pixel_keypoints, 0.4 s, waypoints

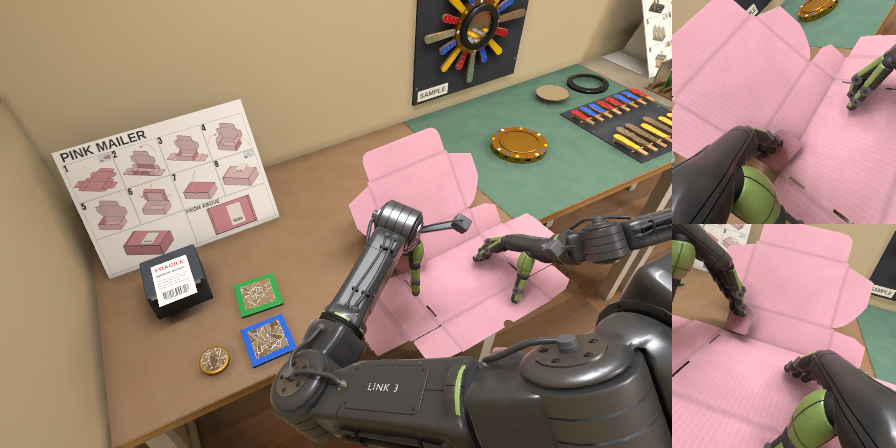R 336 110 950, -35 75 56, -44 -66 61, 96, tips 15 -12 123, 21 106 124, 4 107 125, -13 106 121, -28 104 102. L 157 92 923, 18 79 58, -6 60 -80, 96, tips 15 13 123, 21 -108 123, 4 -107 126, -12 -107 122, -28 -105 102. Base. Camera 786, -8 -71 -70

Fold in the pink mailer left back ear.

R691519512678614504642557509t500500500i500500500m500500500r494488503 L570494503578595503574537502t500500500i501500500m500500500r500500500l500500500 B500500500
